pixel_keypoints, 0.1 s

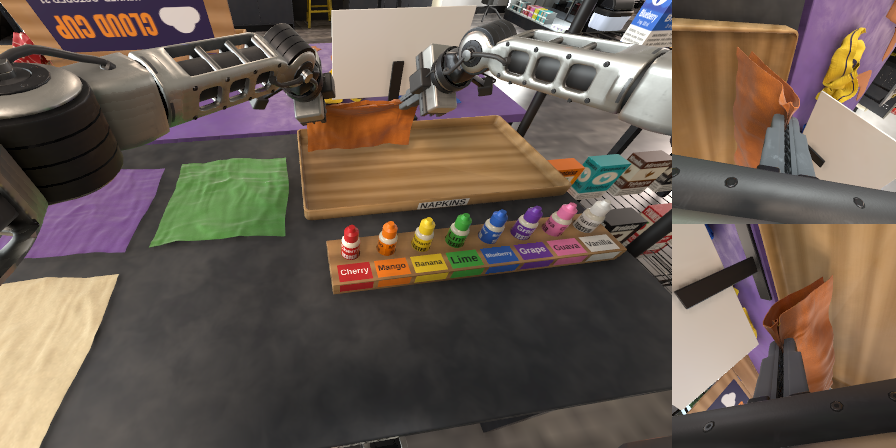R 151 -263 621, -35 -1 94, 10 99 5, 3. L -32 -245 603, 17 -7 98, -9 -99 -5, 3. Base. Head -8 48. Camera 427, 0 -67 -74

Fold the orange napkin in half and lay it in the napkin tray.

R606283507567310506569331506 L468294508482318506484339507 B500500500 E499499
